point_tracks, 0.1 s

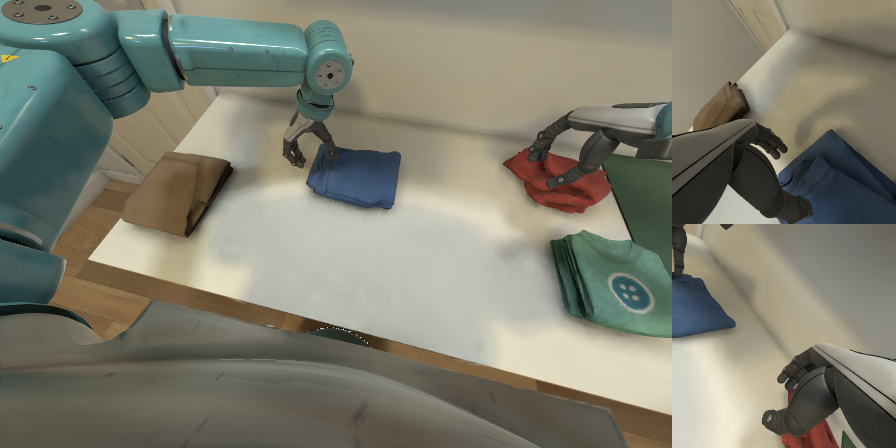R 356 -95 379, 0 47 88, -5 -88 47, 42, tips 15 19 124, 21 75 126, 4 75 125. L -45 -154 526, 32 50 80, 92 2 -38, 70, tips 15 -5 124, 21 -89 125, 4 -89 125. Base. Head 12 62. Camera 451, 0 -47 -88
0: (627.3, 98.5, 0.273)
1: (554.9, 181.2, 0.364)
2: (536.8, 153.2, 0.393)
3: (0.015, 0.019, 0.124)
4: (0.021, 0.075, 0.126)
5: (0.004, 0.075, 0.125)
10: (291.3, 111.4, 0.430)
11: (333.5, 155.6, 0.509)
12: (299.4, 159.3, 0.543)
13: (0.015, -0.005, 0.124)
14: (0.021, -0.089, 0.125)
15: (0.004, -0.089, 0.125)
base: (0.000, 0.000, 0.000)
head: (0.210, 1.082)

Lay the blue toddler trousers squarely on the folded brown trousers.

0: (627.2, 98.6, 0.273)
1: (554.8, 181.2, 0.364)
2: (536.8, 153.2, 0.393)
4: (0.021, 0.076, 0.125)
5: (0.004, 0.076, 0.125)
10: (296.5, 118.8, 0.441)
11: (334.3, 161.9, 0.525)
12: (300.2, 163.4, 0.555)
15: (0.004, -0.090, 0.125)
